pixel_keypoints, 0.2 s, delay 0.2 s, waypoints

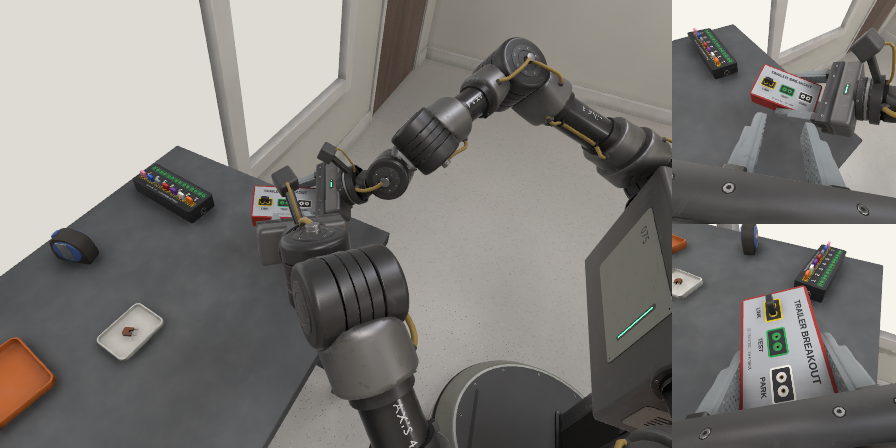R -88 -33 789, -87 25 43, -1 -87 49, 70. L -66 -4 627, -23 -24 94, 97 -11 21, 36. Camera 1524, 5 -68 -73

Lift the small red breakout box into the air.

R526422482472488480464430459 L463465571468453562434462562
